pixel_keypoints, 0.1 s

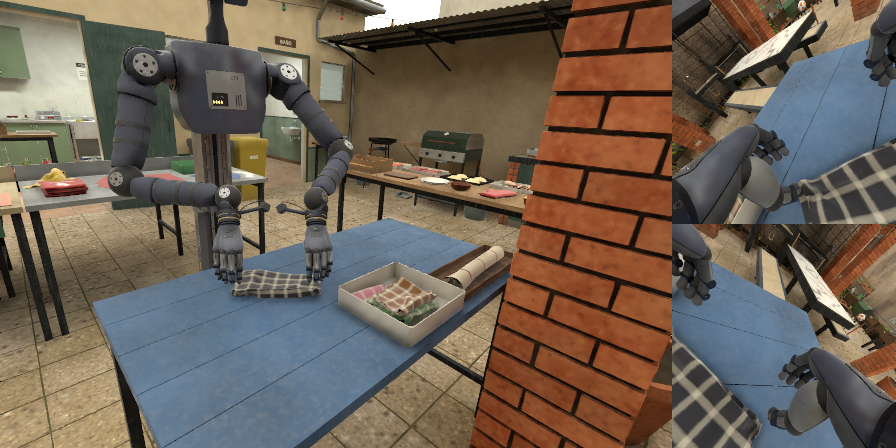R -273 140 931, -3 96 27, 26 27 -93, 42, tips 15 18 125, 21 75 126, 4 75 125, -12 76 122, -28 78 109. L -71 140 962, -5 97 25, -13 -26 96, 42, tips 15 -18 125, 21 -75 125, 4 -75 126, -13 -76 121, -27 -78 109. Base. Camera 529, 4 -95 -32

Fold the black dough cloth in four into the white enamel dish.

R399510497402565501404580495t500500500i500500500m500501500r500500500l500500500 L474507516472560519475574512t500500500i500500500m500499500r500500500l500500500 B500500500
